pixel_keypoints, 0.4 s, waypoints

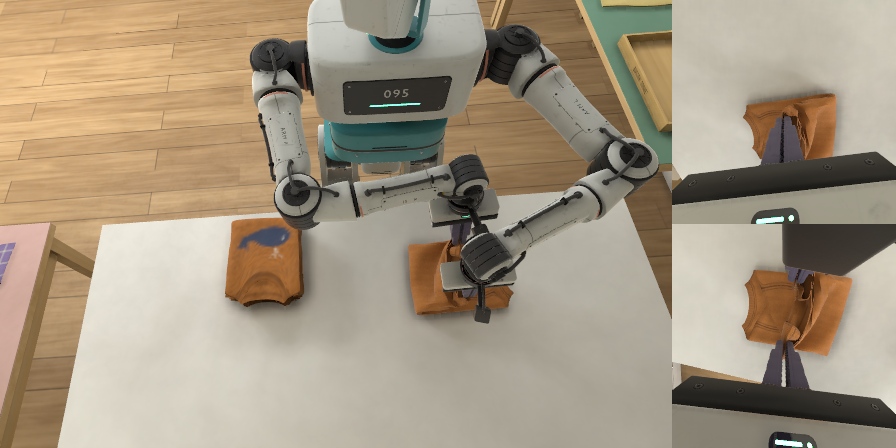R 283 32 966, 20 45 87, -98 14 15, 6. L 290 145 914, 19 36 91, -98 13 15, 3. Base. Camera 1006, -5 -42 -90

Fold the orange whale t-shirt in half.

R633489527638523523623526525 L646582529636601525644601525 B500500500
